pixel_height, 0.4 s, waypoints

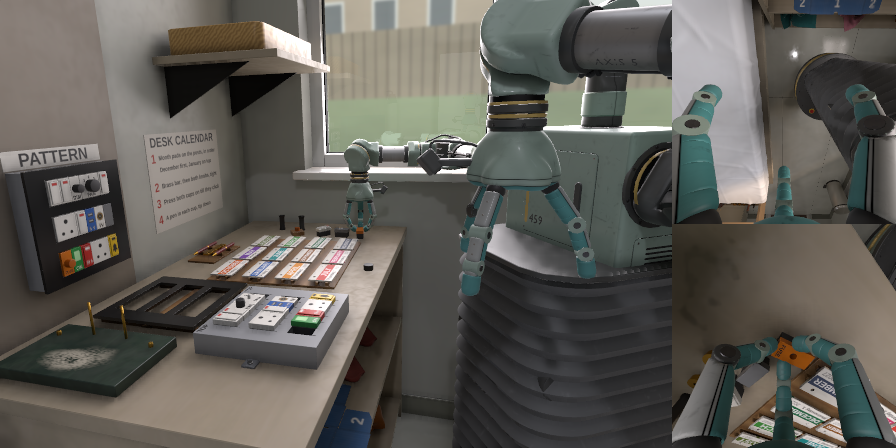R 70 360 1380, 0 100 0, -9 0 -100, 22, tips 0 -17 146, 17 10 146, -18 10 146. L 191 170 473, 0 100 0, -26 0 97, 142, tips 0 82 147, 71 -41 147, -71 -41 147. Base. Camera 398, -1 24 97, 100 3 0

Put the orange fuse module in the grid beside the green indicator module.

R357210108500452500486t500508497i490494495m511494495 L506261228500500500500 B500500500
